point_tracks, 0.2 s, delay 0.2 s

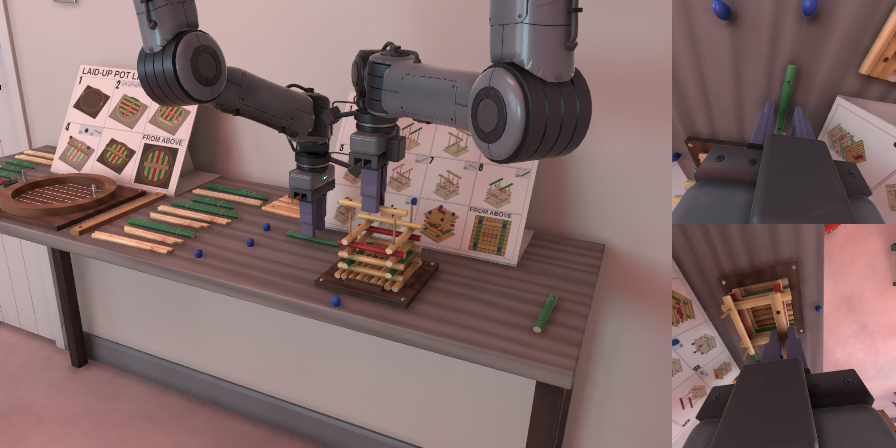R 61 -35 1012, -2 93 37, -45 33 -83, 12. L -46 6 1236, -1 93 37, 48 -32 82, 28. Base. Camera 501, 1 -93 -38
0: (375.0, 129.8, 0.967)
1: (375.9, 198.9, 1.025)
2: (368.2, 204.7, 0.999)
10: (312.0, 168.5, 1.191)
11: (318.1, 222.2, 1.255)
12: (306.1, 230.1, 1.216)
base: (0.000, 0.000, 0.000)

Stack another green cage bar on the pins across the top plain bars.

0: (374.4, 140.1, 0.973)
1: (374.0, 209.3, 1.026)
2: (369.2, 213.1, 1.009)
10: (311.6, 177.2, 1.196)
11: (314.5, 232.3, 1.250)
12: (309.6, 235.7, 1.233)
